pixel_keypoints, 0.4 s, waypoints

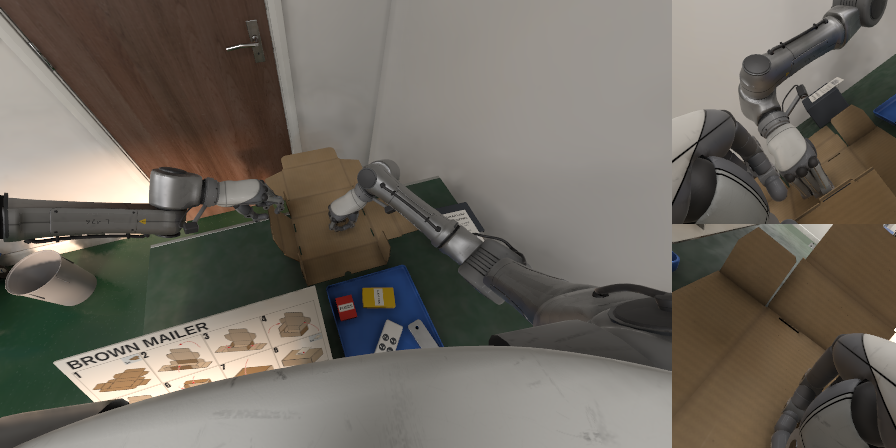R 20 16 849, -3 55 84, -96 22 -18, 0, tips 19 44 120, 20 54 121, 7 48 68, -11 47 60. L -168 -25 696, 36 41 84, -89 42 18, 8, tips 17 -34 121, 18 -70 124, 7 -47 80, -11 -44 71. Base. Head -9 57. Camera 728, 0 -54 -84

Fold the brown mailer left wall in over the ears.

R508475509510507509501510507t501511497i501491496m500500500r500500500 L429444518457477511468467500t500502501i500500500m500500501r500500499 B500500500 E499500
